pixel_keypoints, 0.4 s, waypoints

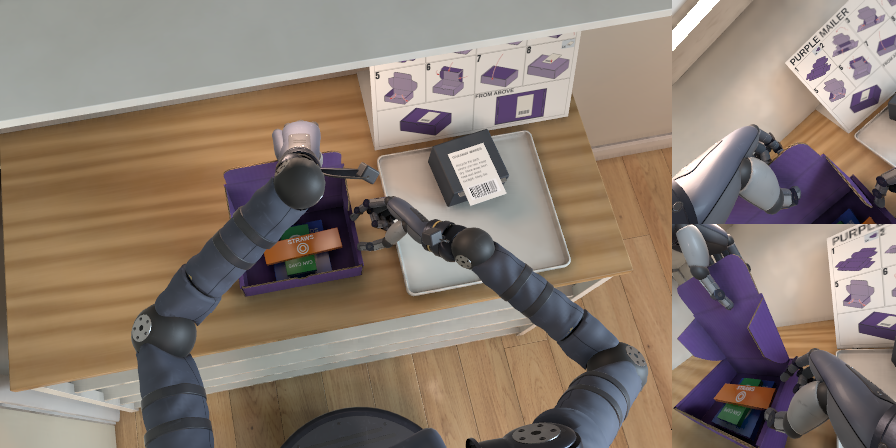R 47 12 1301, -81 35 47, -23 -93 30, 28, tips 19 17 124, 18 76 125, 6 44 72, -10 40 64, -21 39 58. L -48 -112 1191, -3 25 97, 5 97 -24, 29, tips 15 -16 125, 15 -77 125, 7 -44 74, -10 -40 66, -21 -39 60. Base. Camera 2115, 1 -32 -95

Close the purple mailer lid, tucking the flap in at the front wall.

R576477508526527509521498508t496504500i498496500m500500496r500500496l501501497 L471363501472423501471379502t500501500i500499500m500500500r500499499l500500500 B500500500
